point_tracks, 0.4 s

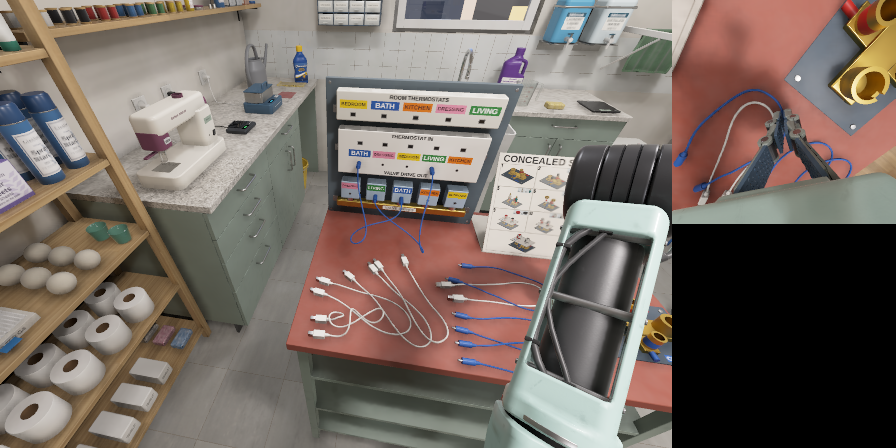R 562 192 721, 0 77 64, 71 45 -55, 3. Base. Camera 637, 0 -77 -64
0: (582.5, 267.0, 0.644)
1: (551.2, 295.9, 0.727)
2: (561.6, 301.3, 0.714)
base: (0.000, 0.000, 0.000)

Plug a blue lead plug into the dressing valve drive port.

0: (582.7, 267.0, 0.644)
1: (547.0, 293.6, 0.732)
2: (566.0, 303.6, 0.709)
